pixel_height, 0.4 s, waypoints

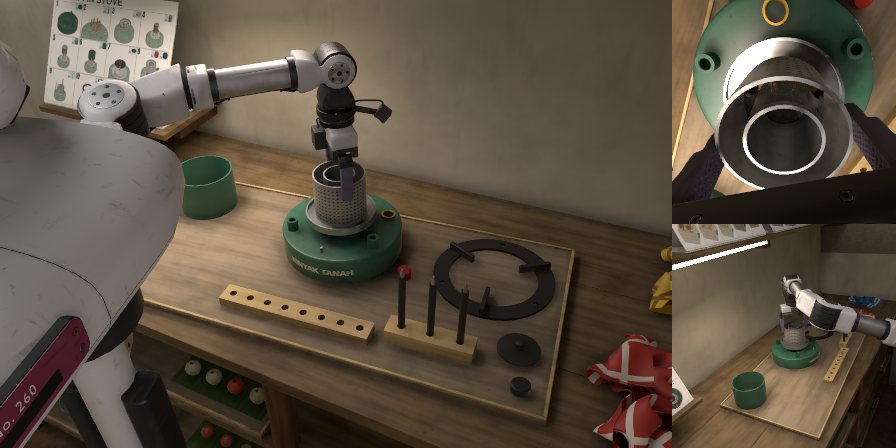R -26 602 955, -1 100 0, 25 0 -97, 100. Base. Camera 779, -3 60 80, 100 5 0

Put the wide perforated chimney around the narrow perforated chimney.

R338178177500501500510 B500500500
